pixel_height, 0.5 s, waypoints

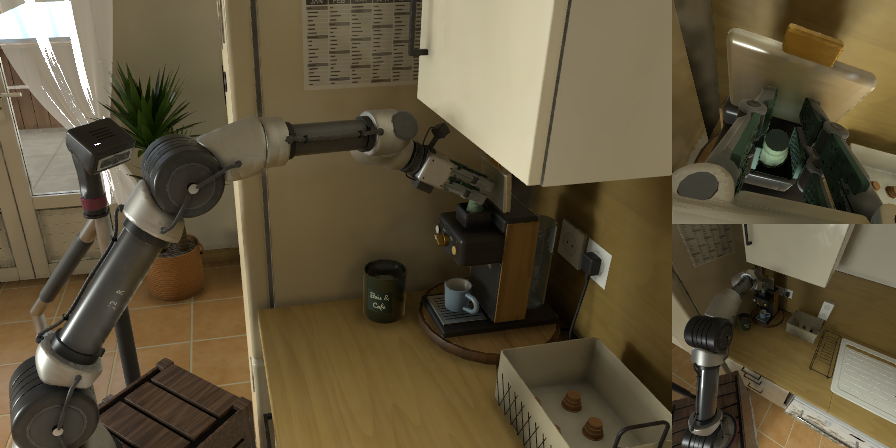R 283 479 1135, 87 46 18, 21 0 -98, 24. Camera 817, 0 44 90, 100 1 0

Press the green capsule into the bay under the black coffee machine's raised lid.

R476192324500500500510
